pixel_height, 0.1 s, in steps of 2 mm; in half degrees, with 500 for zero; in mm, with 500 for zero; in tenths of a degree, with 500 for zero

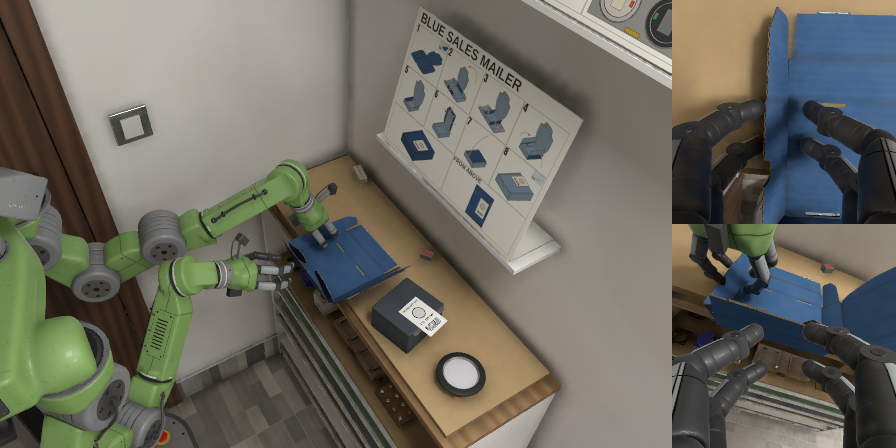R -127 1084 886, 74 47 47, 64 -30 -70, 31, tips 19 -24 147, 18 23 147, -18 23 147, -18 -23 147. L -35 1146 1056, 29 93 23, 55 3 -84, 30, tips 18 22 147, 18 -24 146, -18 -23 147, -18 23 146. Base. Camera 2050, 0 73 69, 100 0 0

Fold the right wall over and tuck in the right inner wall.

R280268483i500500500m500500500r500500500 L323232452500500500492t500495500i500503500m500505500r500495500 B500500500
